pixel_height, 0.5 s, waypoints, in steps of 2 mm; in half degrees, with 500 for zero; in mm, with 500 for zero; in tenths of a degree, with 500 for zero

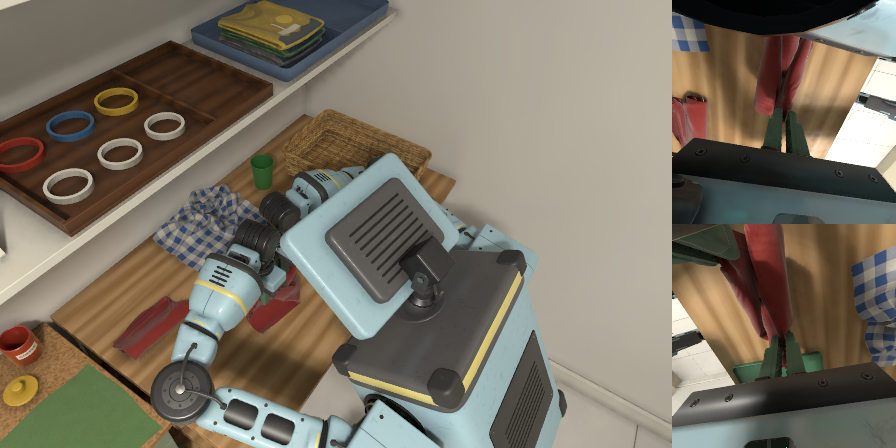R -71 941 691, 1 100 -1, -82 1 57, 8. L -108 918 589, 1 100 -1, 83 -1 -56, 7. Base. Camera 1867, 5 74 67, 100 -7 0

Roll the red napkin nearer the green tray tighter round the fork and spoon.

R271269446500500500498 L251297458500500500501 B500500500
